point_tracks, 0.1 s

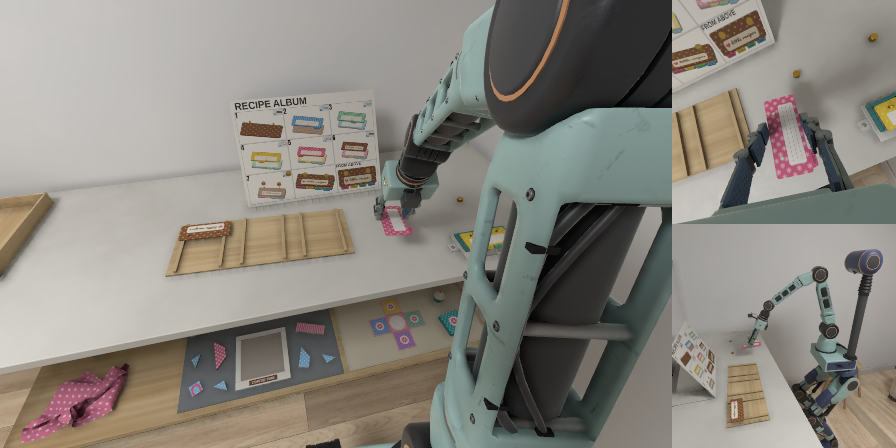R 138 -28 732, -3 37 93, 100 -3 4, 55. Base. Camera 579, 0 -74 -68
0: (403.8, 187.4, 0.621)
1: (376.7, 211.8, 0.730)
2: (407.2, 210.8, 0.733)
base: (0.000, 0.000, 0.000)

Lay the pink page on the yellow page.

0: (418.5, 188.2, 0.623)
1: (396.8, 209.0, 0.740)
2: (425.7, 213.2, 0.728)
